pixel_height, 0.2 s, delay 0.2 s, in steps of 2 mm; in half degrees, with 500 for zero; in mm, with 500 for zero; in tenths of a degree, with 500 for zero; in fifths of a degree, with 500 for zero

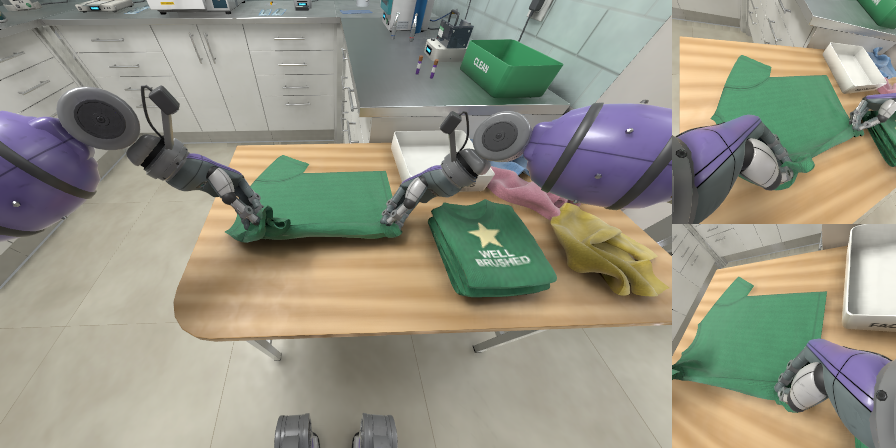R 108 352 287, -61 56 -56, -13 63 77, 0, tips 14 49 121, 21 54 125, 3 58 127, -12 51 122. L -143 306 257, 62 58 -53, -13 -60 -79, 1, tips 15 -42 123, 20 -57 125, 4 -57 125, -12 -52 122. Base. Head 0 52. Camera 1206, 0 78 62, 100 0 0

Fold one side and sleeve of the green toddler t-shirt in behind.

R389224422499503500500t502504499i499493497m501493497r500500500 L257224441497495501499t501489496i500507498m500504498r500500500 B500500500
